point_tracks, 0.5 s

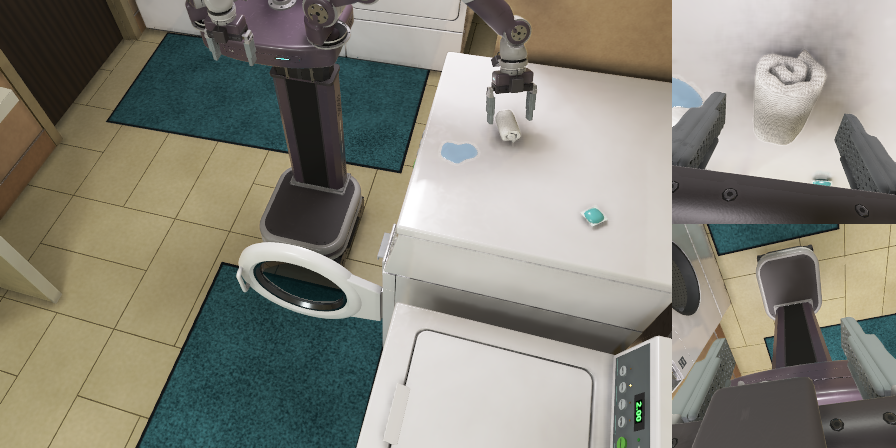R -274 -452 1497, 7 56 83, -95 -21 22, 94. L 467 -288 1492, 9 87 48, 100 -9 -1, 94. Camera 2280, -7 -56 -83
0: (223.0, 17.1, 1.398)
1: (253.0, 58.6, 1.485)
2: (214.4, 52.6, 1.509)
10: (511.7, 71.1, 1.434)
11: (529.9, 113.8, 1.491)
12: (487.5, 117.8, 1.493)

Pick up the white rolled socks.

0: (223.0, 17.1, 1.397)
1: (253.0, 58.5, 1.484)
2: (214.4, 52.5, 1.509)
10: (509.9, 80.3, 1.453)
11: (528.0, 122.0, 1.511)
12: (486.2, 126.2, 1.511)
